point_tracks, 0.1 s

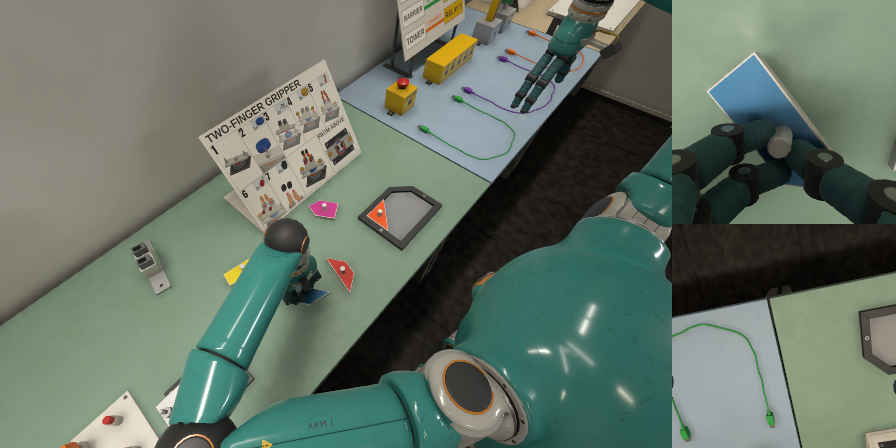R 444 -290 692, 2 54 84, -78 54 -33, 126, tips 0 -75 146, 12 74 147, -12 74 147. L -78 154 724, 1 54 84, 82 -49 30, 0, tips 0 9 145, 12 -13 148, -12 -3 144. Base. Camera 768, -2 -54 -84
0: (574.5, 30.4, 0.591)
1: (559.5, 75.6, 0.716)
2: (520.9, 102.7, 0.668)
3: (0.000, -0.075, 0.146)
4: (0.012, 0.074, 0.147)
5: (-0.012, 0.074, 0.147)
10: (294.1, 268.4, 0.623)
11: (304.2, 288.6, 0.727)
12: (296.7, 293.5, 0.721)
13: (0.000, 0.009, 0.145)
14: (0.012, -0.013, 0.148)
15: (-0.012, -0.003, 0.144)
base: (0.000, 0.000, 0.000)

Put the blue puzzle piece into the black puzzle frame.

0: (574.4, 30.4, 0.591)
1: (559.5, 75.6, 0.716)
2: (520.8, 102.7, 0.668)
10: (293.6, 266.7, 0.618)
11: (303.9, 287.4, 0.721)
12: (296.3, 292.4, 0.715)
13: (0.000, 0.001, 0.142)
14: (0.012, -0.001, 0.144)
15: (-0.012, -0.002, 0.144)
